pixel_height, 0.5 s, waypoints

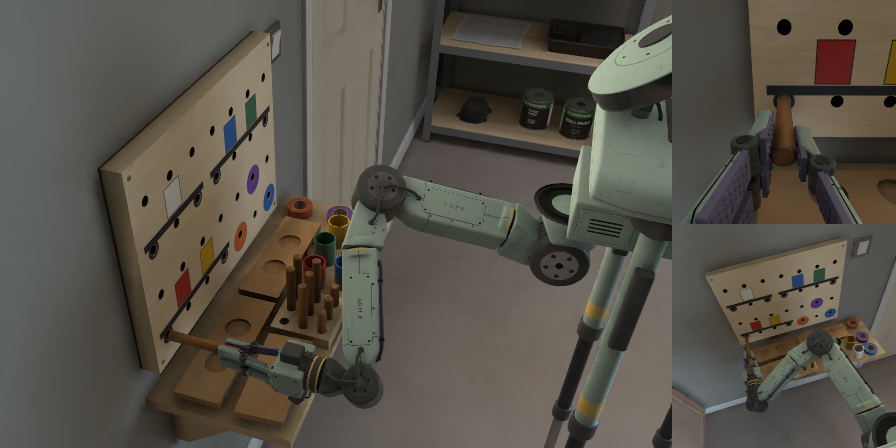R -170 959 892, -95 0 31, 31 0 95, 17. Base. Camera 1100, 1 60 80, 100 -2 0

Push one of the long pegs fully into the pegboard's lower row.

R215346141500500500483
